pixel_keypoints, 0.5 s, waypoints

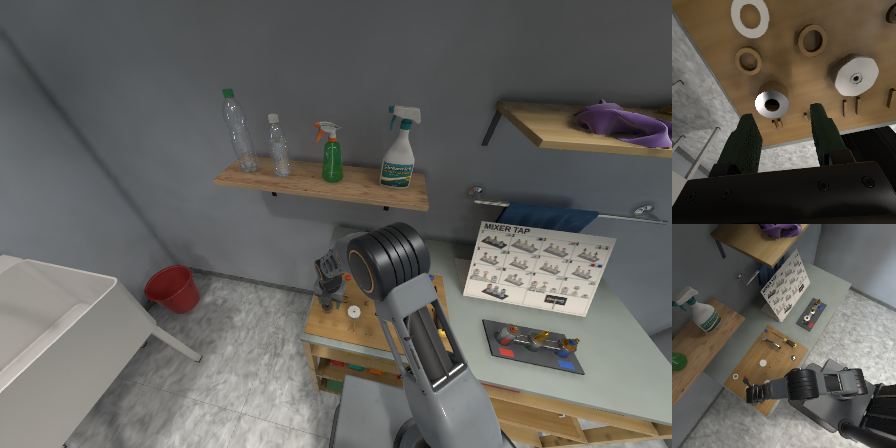R -19 267 784, 0 74 67, 95 20 -23, 52. Base. Camera 808, 0 -74 -68

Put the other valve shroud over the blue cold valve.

R489585516480609513499617514 B500500500
